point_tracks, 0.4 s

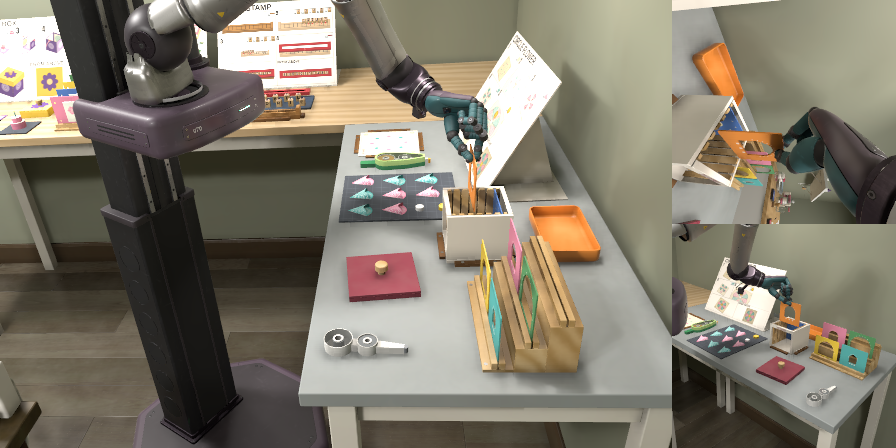R 249 -125 1117, 10 92 -38, 96 -20 -21, 0, tips 15 40 124, 17 51 126, 7 45 62, -10 43 56, -22 42 51. Base. Camera 669, -8 -86 -50
0: (460.2, 98.2, 1.163)
1: (466.8, 155.1, 1.120)
2: (477.8, 152.7, 1.115)
3: (0.015, 0.040, 0.124)
4: (0.017, 0.051, 0.126)
5: (0.007, 0.045, 0.062)
6: (-0.010, 0.043, 0.056)
7: (-0.022, 0.042, 0.051)
base: (0.000, 0.000, 0.000)

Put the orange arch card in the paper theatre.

0: (459.7, 118.0, 1.184)
1: (466.3, 174.5, 1.140)
2: (477.2, 172.1, 1.135)
3: (0.017, 0.051, 0.120)
4: (0.019, 0.041, 0.122)
6: (-0.010, 0.044, 0.056)
7: (-0.021, 0.041, 0.051)
